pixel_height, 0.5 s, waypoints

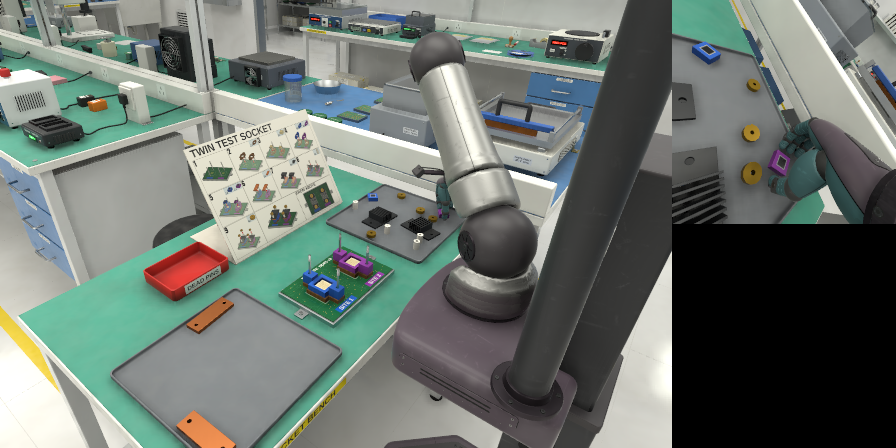R 324 657 1141, 9 100 -1, 5 0 100, 43, tips 15 18 125, 21 75 125, 4 76 125, -12 76 122, -27 78 109. Base. Camera 680, 1 53 85, 100 -1 0

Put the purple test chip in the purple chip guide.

R442210021500500500491t501510498i500496500m500497500r500494500l500494500
